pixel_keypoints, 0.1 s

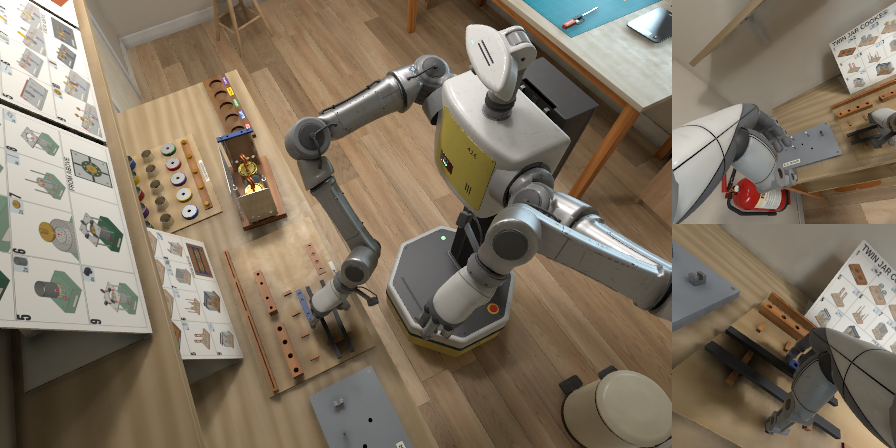R -16 267 1229, 8 52 85, -90 40 -16, 63, tips 10 -3 134, 16 105 135, 7 47 80, -11 43 71. L 199 177 819, 8 51 86, 76 -59 28, 35, tips 14 -25 134, 26 -77 136, 7 -77 135, -11 -43 71. Base. Camera 2061, -8 -51 -85

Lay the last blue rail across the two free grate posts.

R486604510502620508479636510t500500500i500500500m500500500r500500499 L612602500611624499593649501t499500500i500501500r500500500 B500500500
